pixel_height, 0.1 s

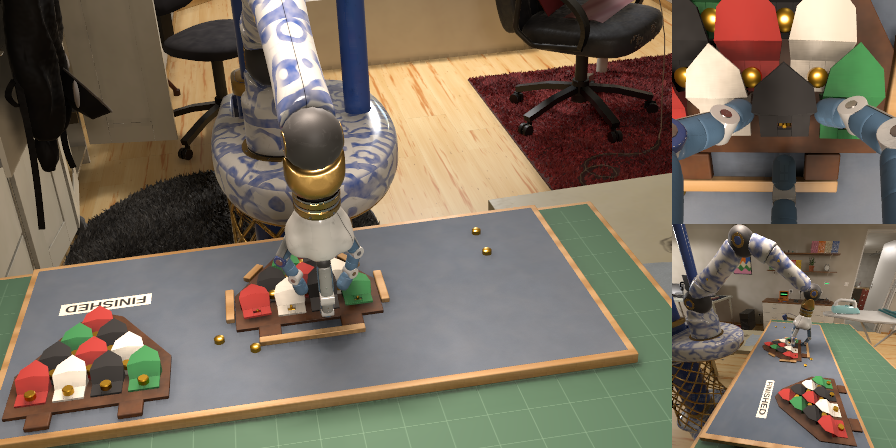R -69 662 1002, -3 98 19, 92 10 -38, 46, tips 0 -32 147, 28 16 147, -25 15 147. Base. Camera 707, -4 49 87, 100 8 0

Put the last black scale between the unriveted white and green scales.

R322291045500500500503t500499500i501500500m498501500 B500500500
